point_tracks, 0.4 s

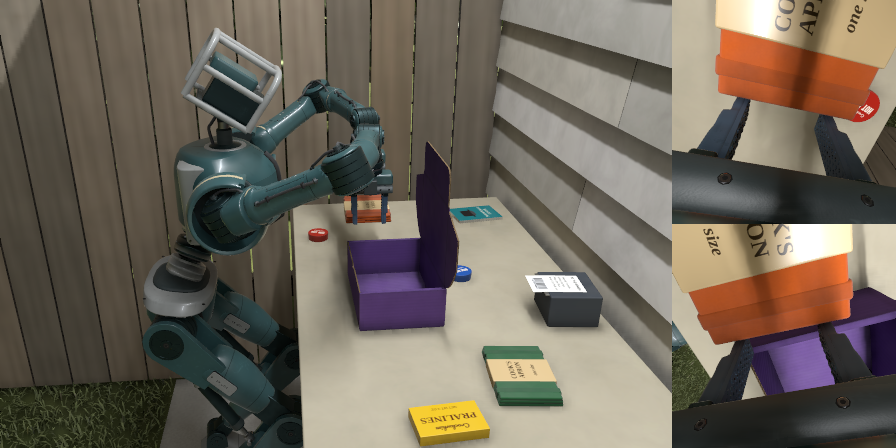R 83 -14 1587, 2 93 38, 100 -3 2, 60. L 78 -84 1753, 2 92 40, -100 3 -2, 60. Base. Camera 1547, -1 -92 -39
0: (368.3, 171.6, 1.542)
1: (352.3, 218.0, 1.586)
2: (384.2, 217.1, 1.588)
10: (363.2, 150.8, 1.705)
11: (348.8, 193.1, 1.753)
12: (377.7, 192.2, 1.754)
base: (0.000, 0.000, 0.000)

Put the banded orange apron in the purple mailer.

0: (367.9, 170.8, 1.544)
1: (351.9, 216.9, 1.590)
2: (383.7, 216.0, 1.591)
10: (363.4, 150.7, 1.702)
11: (349.2, 193.3, 1.748)
12: (378.1, 192.3, 1.749)
base: (-0.001, -0.018, -0.027)
